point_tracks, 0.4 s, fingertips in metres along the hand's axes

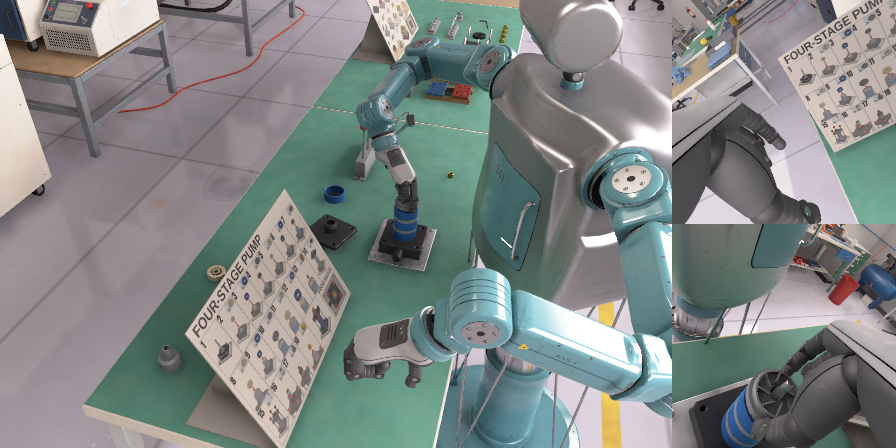R 169 -55 1436, 17 75 64, 30 58 -76, 33, tips 15 13 124, 15 79 125, 6 44 63. L 62 209 829, 2 70 72, 99 8 -10, 44, tips 15 -6 124, 15 -87 125, 6 -44 74. Base. Camera 1783, 0 -79 -62
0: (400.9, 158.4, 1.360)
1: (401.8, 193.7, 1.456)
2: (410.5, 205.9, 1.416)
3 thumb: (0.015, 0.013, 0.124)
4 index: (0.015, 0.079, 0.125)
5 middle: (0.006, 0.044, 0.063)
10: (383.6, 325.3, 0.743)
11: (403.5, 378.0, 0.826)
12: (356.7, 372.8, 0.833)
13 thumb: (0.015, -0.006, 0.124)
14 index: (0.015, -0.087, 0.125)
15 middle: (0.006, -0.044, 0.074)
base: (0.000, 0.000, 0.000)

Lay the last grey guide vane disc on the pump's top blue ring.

0: (400.7, 160.1, 1.363)
1: (402.9, 197.0, 1.454)
2: (409.1, 205.8, 1.424)
3 thumb: (0.016, 0.030, 0.122)
4 index: (0.016, 0.063, 0.122)
10: (383.6, 325.3, 0.743)
11: (403.4, 377.9, 0.826)
12: (356.9, 372.9, 0.833)
15 middle: (0.006, -0.043, 0.074)
